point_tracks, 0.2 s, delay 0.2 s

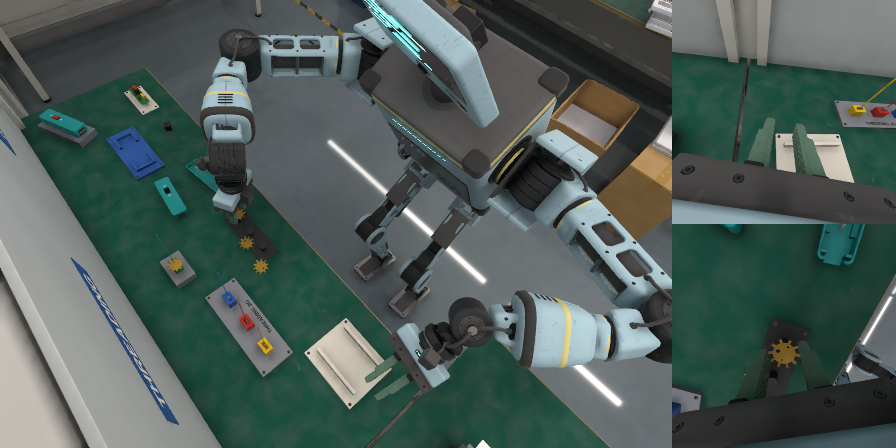R -250 -29 1016, -12 52 85, 30 -80 53, 35. L 76 298 741, -74 63 23, -49 -75 44, 24. Base. Camera 1702, 6 -53 -85
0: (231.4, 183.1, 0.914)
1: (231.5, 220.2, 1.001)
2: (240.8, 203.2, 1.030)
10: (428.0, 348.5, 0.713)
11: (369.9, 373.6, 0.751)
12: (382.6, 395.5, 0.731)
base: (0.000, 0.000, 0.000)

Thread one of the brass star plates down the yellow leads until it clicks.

0: (229.3, 185.1, 0.911)
1: (227.8, 216.0, 1.008)
2: (243.6, 207.5, 1.024)
10: (428.0, 348.4, 0.713)
11: (369.9, 373.5, 0.750)
12: (382.6, 395.4, 0.731)
